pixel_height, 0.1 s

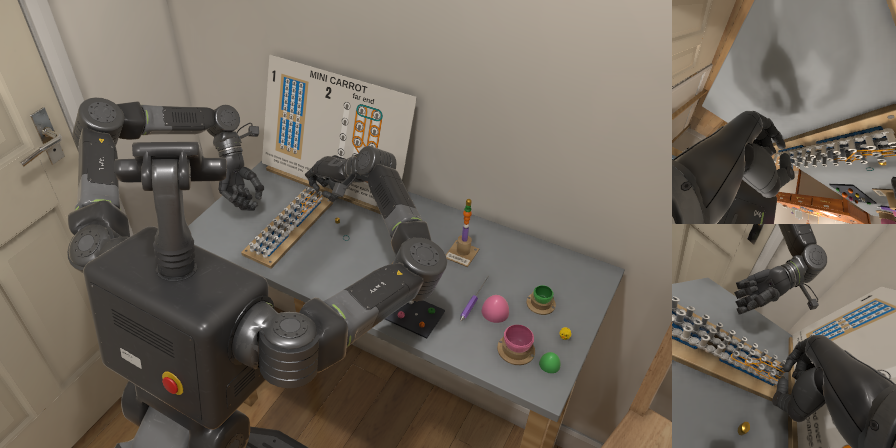R -96 1079 1260, -25 95 18, -74 -31 59, 4, tips 18 33 105, 18 61 107, 6 44 73, -10 40 65, -21 39 59. L -249 1072 1223, 65 28 -71, 51 -85 13, 1, tips 18 -35 106, 18 -59 108, 6 -43 74, -10 -40 66, -22 -39 59. Base. Camera 1132, -4 69 73, 100 5 0

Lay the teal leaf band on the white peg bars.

R323196055493515495499t500501500i500498500m500500500r500500499l500500500 L258202061500500500501t500500500i500500499m500499499r500500500l501500500
